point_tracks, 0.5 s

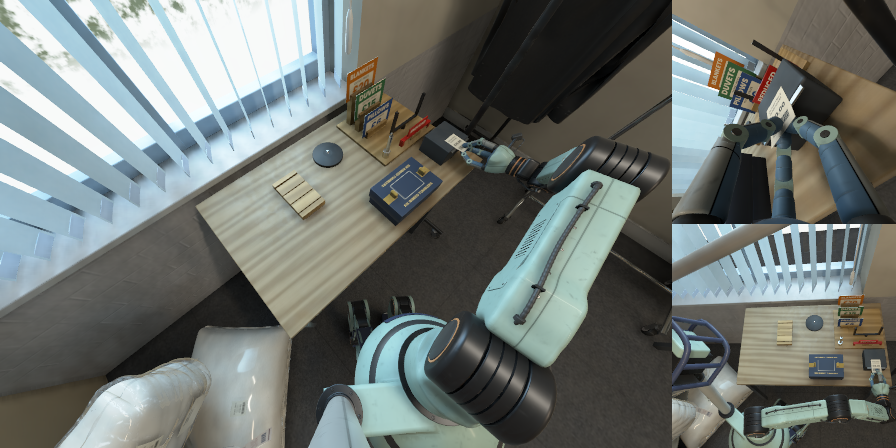R 464 -270 801, -65 -53 54, 18 59 79, 0, tips 0 -10 147, 6 3 147, -6 3 146. Base. Camera 690, 0 -42 -91
0: (500.1, 160.2, 0.736)
1: (465.6, 145.2, 0.793)
2: (464.0, 150.0, 0.809)
3: (0.000, -0.010, 0.147)
4: (0.006, 0.003, 0.147)
5: (-0.006, 0.003, 0.146)
base: (0.000, 0.000, 0.000)

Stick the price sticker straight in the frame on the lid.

0: (517.6, 139.8, 0.661)
1: (475.5, 133.3, 0.741)
2: (475.1, 139.0, 0.753)
3: (0.000, -0.005, 0.144)
4: (-0.002, -0.001, 0.142)
5: (0.000, 0.000, 0.143)
